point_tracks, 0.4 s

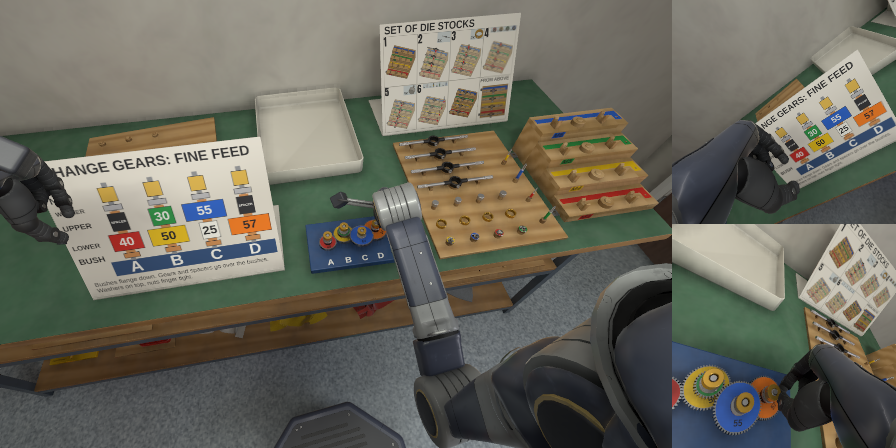R 107 -2 770, 1 58 82, 19 -80 57, 0, tips 13 45 119, 17 53 124, 7 45 62, -10 43 56, -22 42 51. L -346 -2 412, -1 58 81, 25 79 -56, 14, tips 15 -27 124, 15 -67 126, 7 -44 74, -10 -40 66, -21 -39 59. Base. Head -14 54. Camera 682, 0 -58 -81
0: (386.8, 188.4, 0.672)
1: (380.2, 225.8, 0.764)
2: (381.1, 218.9, 0.775)
3: (0.013, 0.045, 0.119)
4: (0.017, 0.053, 0.124)
5: (0.007, 0.045, 0.062)
6: (-0.010, 0.043, 0.056)
7: (-0.022, 0.042, 0.051)
10: (-24.1, 147.7, 0.314)
11: (57.3, 231.8, 0.403)
12: (63.3, 210.7, 0.422)
13: (0.015, -0.027, 0.124)
14: (0.015, -0.067, 0.126)
15: (0.007, -0.044, 0.074)
16: (-0.010, -0.040, 0.066)
17: (-0.021, -0.039, 0.059)
base: (0.000, 0.000, 0.000)
head: (-0.249, 0.950)

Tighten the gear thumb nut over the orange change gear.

0: (385.6, 188.0, 0.671)
1: (379.2, 225.5, 0.763)
2: (380.2, 218.7, 0.775)
3: (0.015, 0.040, 0.124)
4: (0.016, 0.058, 0.126)
5: (0.006, 0.044, 0.074)
6: (-0.010, 0.041, 0.066)
7: (-0.021, 0.039, 0.060)
10: (-26.5, 148.4, 0.315)
11: (55.6, 232.1, 0.403)
12: (61.6, 211.2, 0.422)
14: (0.015, -0.067, 0.125)
15: (0.006, -0.043, 0.074)
base: (0.000, 0.000, 0.002)
